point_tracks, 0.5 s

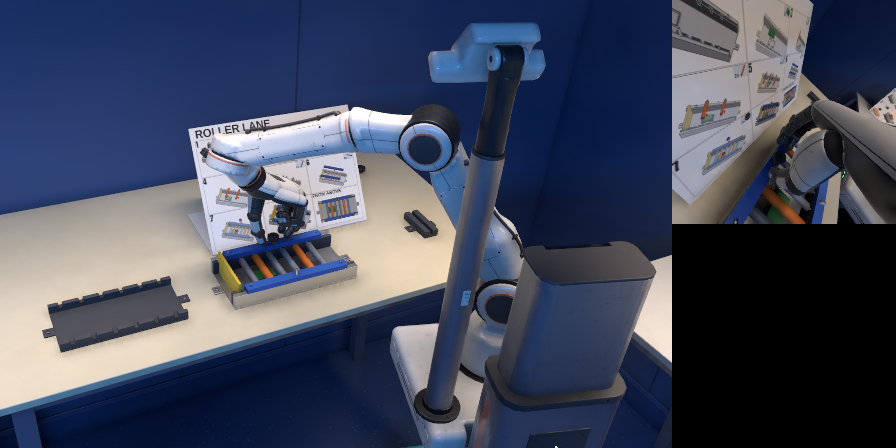R -145 22 1736, -7 83 55, 76 -31 57, 44, tips 21 34 177, 33 100 178, 9 99 177, -14 57 94, -31 55 85. Base. Camera 1054, 7 -83 -55
0: (274.1, 188.1, 1.670)
1: (261.4, 236.7, 1.717)
2: (283.5, 227.9, 1.754)
3: (0.021, 0.034, 0.177)
4: (0.033, 0.100, 0.178)
5: (0.009, 0.099, 0.177)
6: (-0.014, 0.057, 0.094)
7: (-0.031, 0.055, 0.085)
base: (0.000, 0.000, 0.000)

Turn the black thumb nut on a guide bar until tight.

0: (282.3, 187.1, 1.677)
1: (269.4, 235.5, 1.725)
2: (291.3, 226.7, 1.762)
6: (-0.014, 0.057, 0.093)
7: (-0.030, 0.056, 0.085)
